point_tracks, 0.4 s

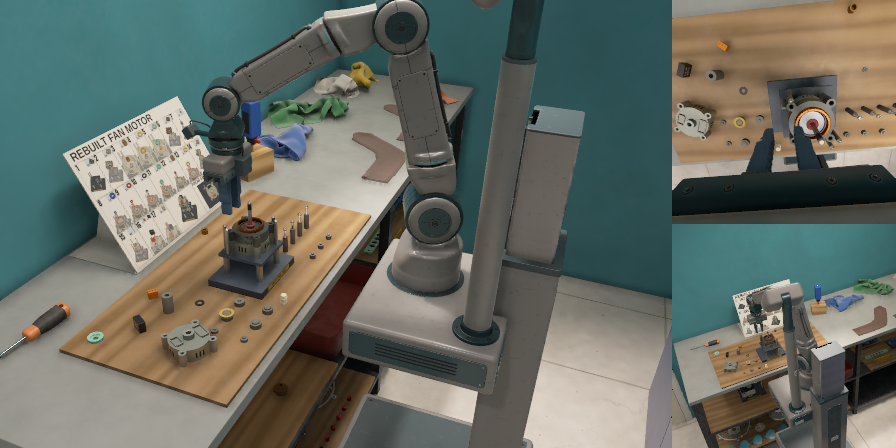R -213 -39 1337, -1 87 49, 38 -45 81, 23. Base. Camera 827, 2 -87 -49
0: (226.2, 149.3, 1.278)
1: (224.7, 208.5, 1.319)
2: (235.5, 199.4, 1.354)
base: (0.000, 0.000, 0.000)

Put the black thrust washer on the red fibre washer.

0: (205.1, 197.3, 1.279)
1: (203.8, 255.3, 1.319)
2: (216.0, 244.4, 1.356)
